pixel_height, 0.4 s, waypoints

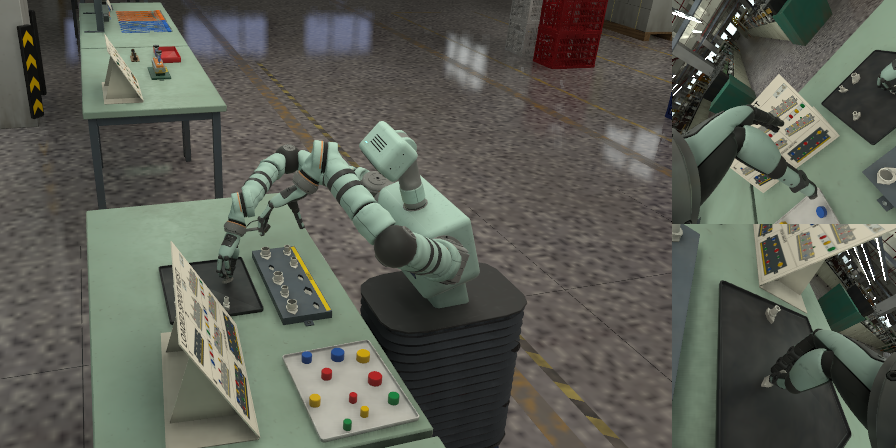R -262 1019 1708, 0 100 0, -44 0 -90, 1, tips 13 31 104, 18 41 105, 3 49 105. L -98 754 1490, 0 100 0, 95 0 32, 81, tips 13 10 103, 18 -89 104, 3 -90 105. Base. Camera 1056, 2 44 90, 100 -4 0

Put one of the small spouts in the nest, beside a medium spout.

R237258085500482500499t500504499i500498500m500496499 L281227302 B500500500
